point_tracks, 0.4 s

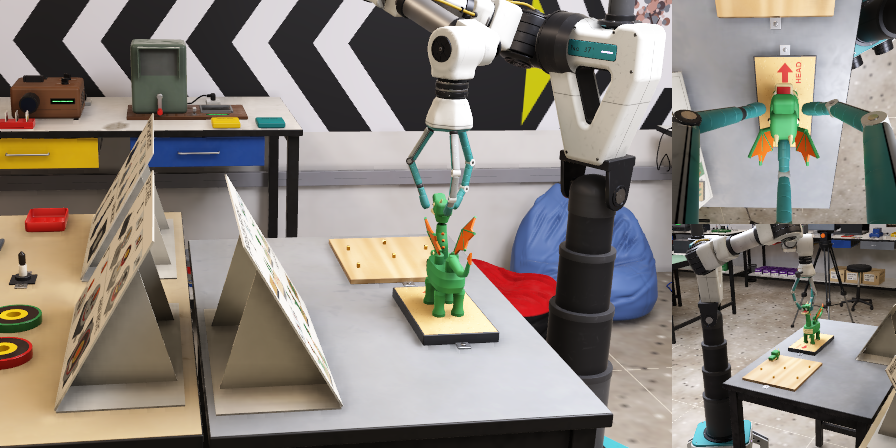R 200 -35 1850, -4 96 27, 94 13 -32, 49, tips 0 -31 200, 27 15 199, -27 15 199. Base. Camera 709, 3 -96 -29
0: (446.7, 140.9, 1.818)
1: (424.1, 201.7, 1.861)
2: (459.9, 206.4, 1.839)
3: (0.000, -0.031, 0.200)
4: (0.027, 0.015, 0.199)
5: (-0.027, 0.015, 0.199)
base: (0.000, 0.000, 0.000)

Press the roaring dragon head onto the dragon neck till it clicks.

0: (446.7, 141.0, 1.818)
1: (427.3, 202.2, 1.859)
2: (456.6, 206.1, 1.841)
3: (0.000, -0.023, 0.199)
4: (0.021, 0.012, 0.199)
5: (-0.021, 0.011, 0.199)
